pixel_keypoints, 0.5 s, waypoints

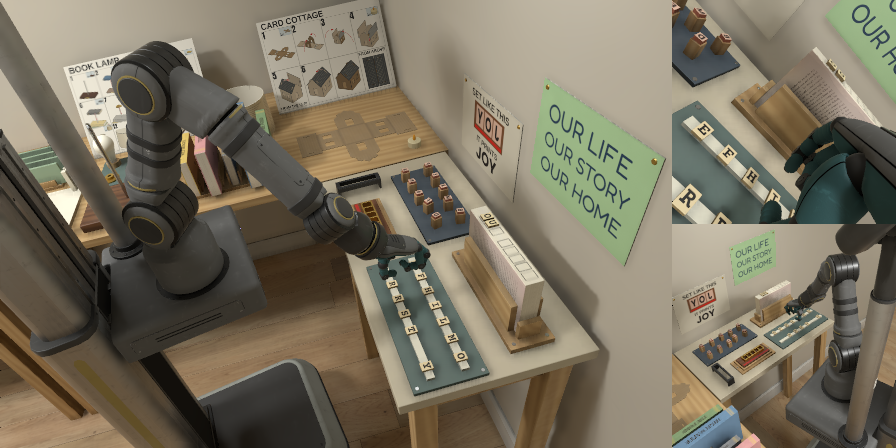R 127 90 833, 20 73 65, 96 -29 3, 18, tips 14 18 91, 14 60 91, 5 37 62. Base. Camera 713, -15 -74 -65

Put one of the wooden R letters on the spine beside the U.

R554548555553615549572607550t500502500i500499500m500500499
